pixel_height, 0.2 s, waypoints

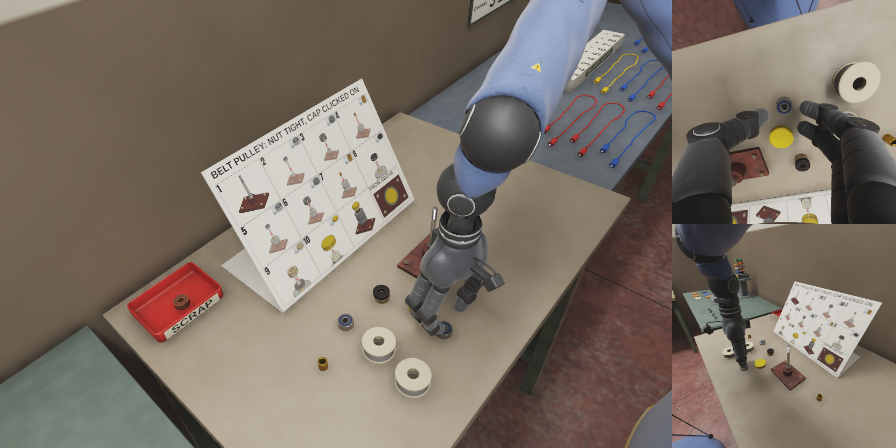R 144 679 511, -1 100 0, -86 -1 -51, 38, tips 0 -31 177, 15 30 178, -15 30 178. Base. Camera 743, -5 67 74, 100 7 0

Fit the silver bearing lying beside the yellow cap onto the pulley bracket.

R447313053500500500499t500500500i500500500m500500500 B500500500
